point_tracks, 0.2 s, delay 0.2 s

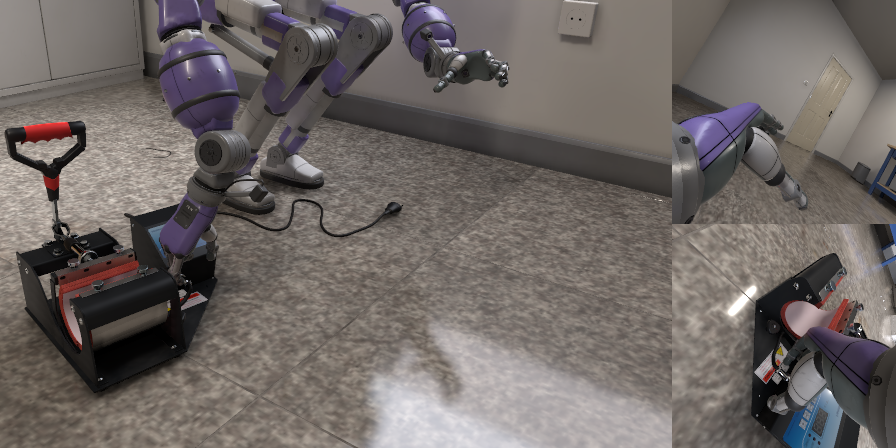R -245 74 1117, -4 62 78, -66 57 -49, 35, tips 15 13 125, 16 83 125, 6 44 74, -10 40 66. L 251 -276 1225, -35 58 -74, -84 16 52, 96, tips 15 12 123, 21 -106 124, 4 -106 125, -13 -107 122. Camera 635, 4 -90 -43
0: (184.5, 222.5, 1.023)
1: (206.4, 255.9, 1.130)
2: (182.0, 275.2, 1.103)
3: (0.015, 0.013, 0.125)
4: (0.016, 0.083, 0.125)
5: (0.006, 0.044, 0.074)
6: (-0.010, 0.040, 0.066)
10: (477.7, 54.1, 1.313)
11: (438.3, 86.6, 1.255)
12: (495.7, 69.4, 1.194)
13: (0.015, 0.012, 0.123)
14: (0.021, -0.106, 0.124)
15: (0.004, -0.106, 0.125)
16: (-0.013, -0.107, 0.122)

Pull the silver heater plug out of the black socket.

0: (176.2, 232.0, 1.027)
1: (194.6, 267.0, 1.130)
2: (178.7, 280.5, 1.112)
3: (0.015, 0.024, 0.125)
4: (0.016, 0.070, 0.125)
5: (0.007, 0.044, 0.074)
